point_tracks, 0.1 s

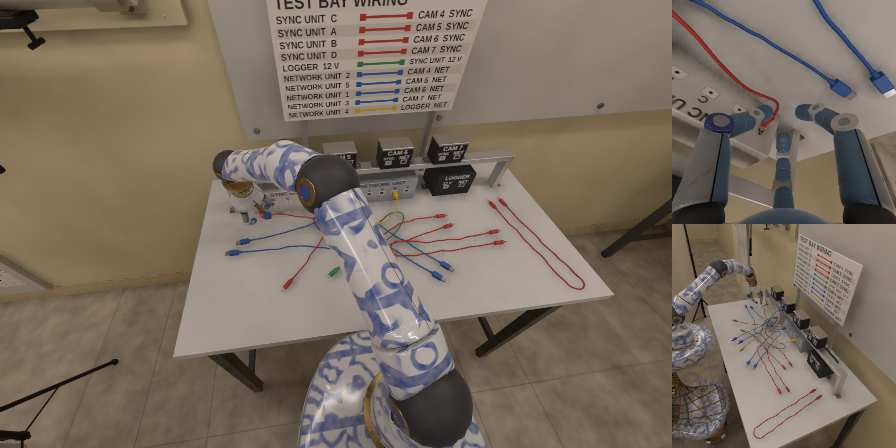R -251 -36 867, -3 39 92, -96 24 -13, 34, tips 0 -24 147, 21 12 147, -24 13 147. Base. Head -8 50. Camera 1525, 0 -64 -77
0: (244.7, 193.2, 0.756)
1: (263.7, 209.7, 0.870)
2: (246.6, 213.7, 0.863)
3: (0.000, -0.024, 0.147)
4: (0.021, 0.012, 0.147)
5: (-0.024, 0.013, 0.147)
base: (0.000, 0.000, 0.000)
head: (-0.140, 0.872)

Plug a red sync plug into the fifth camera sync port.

0: (241.8, 195.4, 0.730)
1: (263.2, 213.8, 0.841)
2: (246.2, 215.7, 0.840)
5: (-0.020, 0.012, 0.146)
